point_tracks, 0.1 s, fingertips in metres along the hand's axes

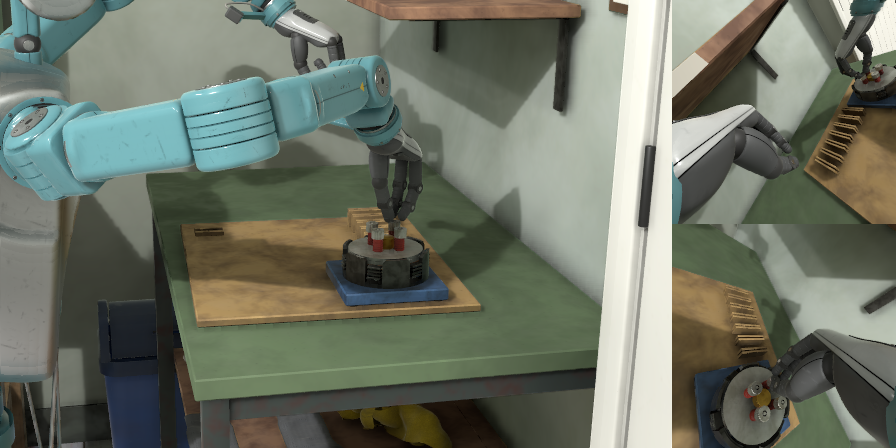R 81 -19 1578, -2 96 29, 65 -21 73, 5, tips 15 37 124, 24 56 126, 7 57 125. L -19 -219 1830, 16 96 24, -95 8 31, 1, tips 16 -35 124, 16 -59 125, 7 -43 74. Base. Camera 561, 1 -96 -29
0: (395.8, 126.2, 1.543)
1: (387.3, 211.6, 1.569)
2: (398.1, 208.0, 1.587)
3 thumb: (0.015, 0.037, 0.124)
4 index: (0.024, 0.056, 0.126)
5 middle: (0.007, 0.057, 0.125)
10: (311.2, 15.4, 1.801)
11: (317.1, 89.8, 1.833)
12: (329.2, 88.3, 1.826)
13 thumb: (0.016, -0.035, 0.124)
14 index: (0.016, -0.059, 0.125)
15 middle: (0.007, -0.043, 0.074)
base: (0.000, 0.000, 0.000)

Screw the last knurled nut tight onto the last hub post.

0: (397.2, 126.2, 1.543)
1: (391.8, 212.1, 1.567)
2: (396.4, 207.6, 1.589)
4 index: (0.024, 0.056, 0.125)
10: (311.4, 15.7, 1.801)
11: (317.1, 90.1, 1.833)
12: (329.4, 88.6, 1.827)
13 thumb: (0.016, -0.034, 0.124)
